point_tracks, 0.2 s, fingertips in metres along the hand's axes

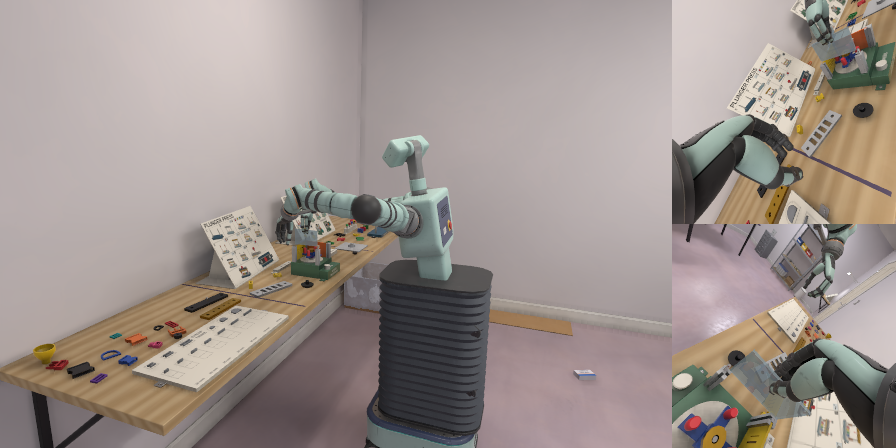R -129 30 2014, -3 98 19, -36 16 -92, 0, tips 13 34 105, 20 46 105, 6 45 106. L -186 62 1679, -1 97 23, 62 18 -76, 23, tips 12 -22 105, 20 -57 105, 6 -57 105. Base. Camera 687, 1 -97 -22
0: (305.9, 202.7, 1.992)
1: (306.3, 229.4, 2.024)
2: (304.4, 230.3, 2.005)
3 thumb: (0.013, 0.034, 0.105)
4 index: (0.020, 0.046, 0.105)
5 middle: (0.006, 0.045, 0.106)
10: (283.5, 207.6, 1.652)
11: (287.2, 241.2, 1.663)
12: (280.8, 238.7, 1.695)
13 thumb: (0.012, -0.022, 0.105)
14 index: (0.020, -0.057, 0.105)
15 middle: (0.006, -0.057, 0.105)
base: (0.000, 0.000, 0.000)

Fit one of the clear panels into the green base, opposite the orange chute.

0: (306.2, 204.9, 1.994)
1: (306.3, 231.5, 2.026)
2: (304.5, 232.4, 2.008)
3 thumb: (0.013, 0.046, 0.101)
4 index: (0.019, 0.041, 0.103)
5 middle: (0.005, 0.037, 0.102)
10: (283.5, 207.5, 1.652)
11: (287.2, 241.1, 1.663)
12: (280.9, 238.7, 1.696)
13 thumb: (0.012, -0.021, 0.105)
